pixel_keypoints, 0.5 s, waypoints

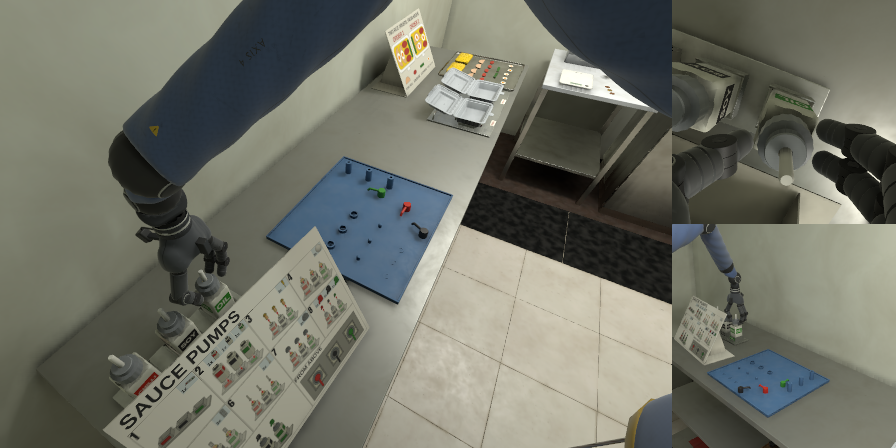R -278 124 680, 0 67 74, 24 -72 65, 53, tips 0 -38 177, 15 37 178, -15 37 178. Base. Camera 729, 1 -67 -74

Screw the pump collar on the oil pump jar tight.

R351533500362603505377567496t500505500i500495500m500495500 B500500500
